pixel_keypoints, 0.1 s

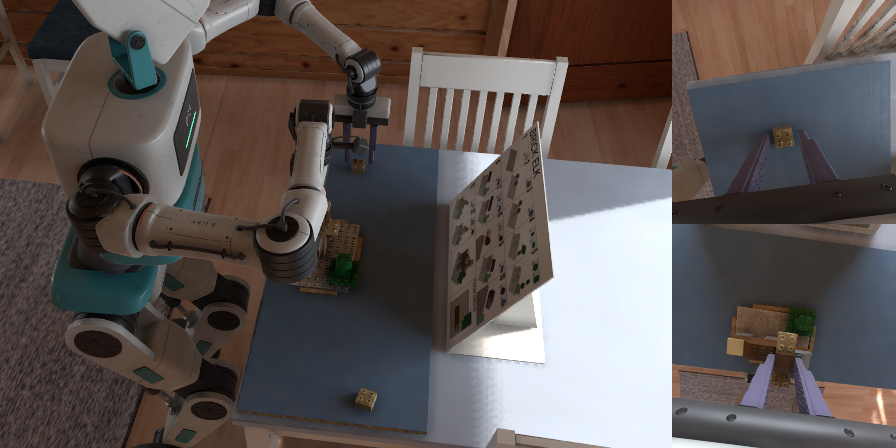R -42 -11 1467, -1 68 73, -15 72 -68, 31. L 56 -163 1758, -1 68 73, 99 9 -8, 45. Base. Camera 1224, 1 -68 -73

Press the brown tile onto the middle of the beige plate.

R478427501480481499476502504 B500500500
